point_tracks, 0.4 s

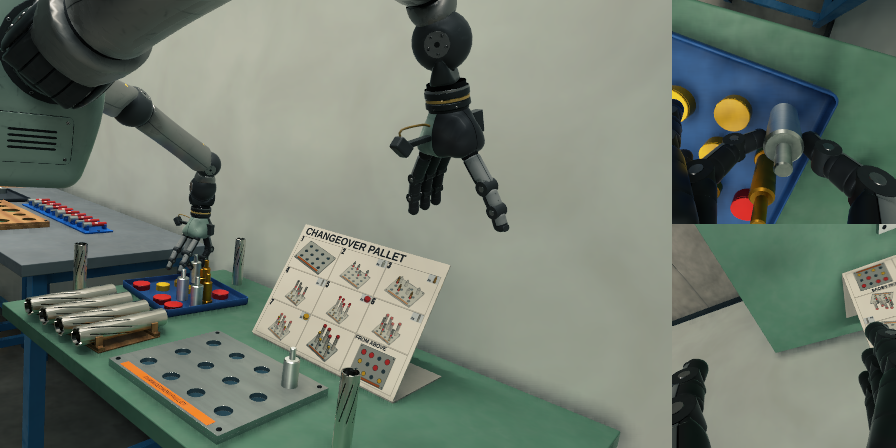R 177 -21 792, 18 92 36, -55 -22 81, 126, tips 0 -75 145, 23 74 147, 0 74 147, -23 74 147. L -422 120 1662, -13 97 19, 51 -9 85, 24, tips 0 22 144, 23 -86 142, 0 -21 146, -23 -86 142. Base. Camera 524, 12 -98 -18
0: (449.5, 126.5, 0.749)
1: (497.8, 218.8, 0.733)
2: (423.6, 199.0, 0.851)
3: (0.000, -0.075, 0.145)
4: (0.023, 0.074, 0.147)
5: (0.000, 0.074, 0.147)
6: (-0.023, 0.074, 0.147)
10: (198.7, 224.1, 1.639)
11: (200.6, 261.6, 1.681)
12: (189.8, 263.9, 1.643)
13: (0.000, 0.022, 0.144)
14: (0.023, -0.086, 0.142)
15: (0.000, -0.021, 0.146)
16: (-0.023, -0.086, 0.142)
base: (0.000, 0.000, 0.000)

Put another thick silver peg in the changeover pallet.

0: (449.5, 126.5, 0.748)
1: (497.7, 218.9, 0.733)
2: (423.5, 199.0, 0.851)
10: (196.2, 210.2, 1.601)
11: (196.4, 249.3, 1.636)
12: (189.0, 250.7, 1.611)
13: (0.000, -0.006, 0.131)
14: (0.023, -0.079, 0.144)
15: (0.000, 0.020, 0.122)
16: (-0.023, -0.079, 0.144)
